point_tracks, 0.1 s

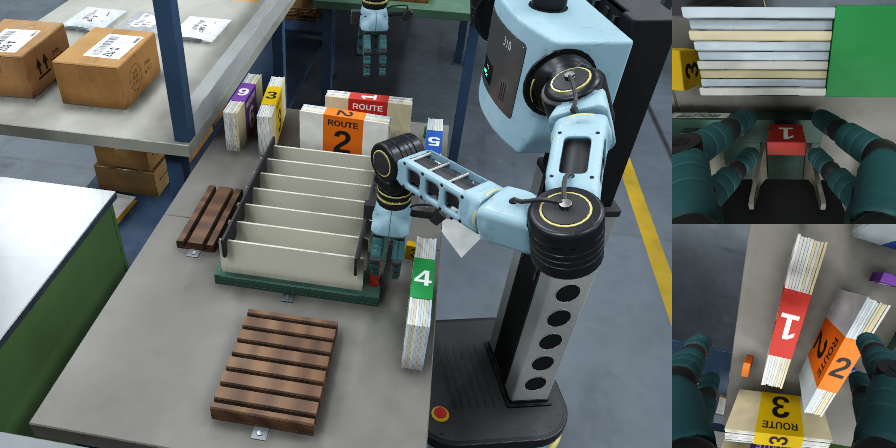R 85 -399 1513, -2 78 62, 8 62 -78, 112, tips 19 -66 131, 19 66 131, -19 66 131, -19 -66 131. L 94 65 1136, -3 78 62, -18 61 -77, 43, tips 19 30 131, 19 -30 131, -19 -29 131, -19 29 131. Base. Camera 811, 2 -78 -62
0: (373.1, 10.3, 1.438)
1: (366.7, 48.3, 1.564)
2: (373.6, 70.9, 1.462)
3: (0.019, -0.066, 0.131)
4: (0.019, 0.066, 0.131)
5: (-0.019, 0.066, 0.131)
6: (-0.019, -0.066, 0.131)
10: (391.8, 206.2, 1.061)
11: (384.3, 270.0, 1.111)
12: (388.2, 247.5, 1.160)
13: (0.019, 0.030, 0.131)
14: (0.019, -0.030, 0.131)
15: (-0.019, -0.029, 0.131)
16: (-0.019, 0.029, 0.131)
base: (0.000, 0.000, 0.000)

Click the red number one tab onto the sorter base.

0: (373.1, 10.2, 1.438)
1: (366.8, 48.3, 1.564)
2: (373.7, 70.9, 1.462)
10: (393.2, 196.0, 1.079)
11: (386.1, 259.4, 1.129)
12: (389.6, 237.5, 1.178)
